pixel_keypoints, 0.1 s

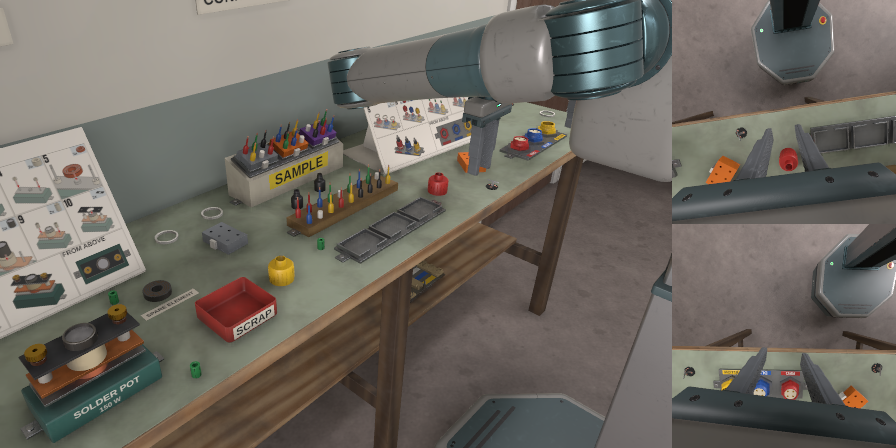R 648 -278 1480, 0 86 51, -78 32 -54, 62. L 332 -135 1277, 0 86 52, -70 37 -61, 41. Base. Camera 651, 0 -86 -52

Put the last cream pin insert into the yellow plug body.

R749278501747339501731349501 L649338501634418501648406501 B493513500
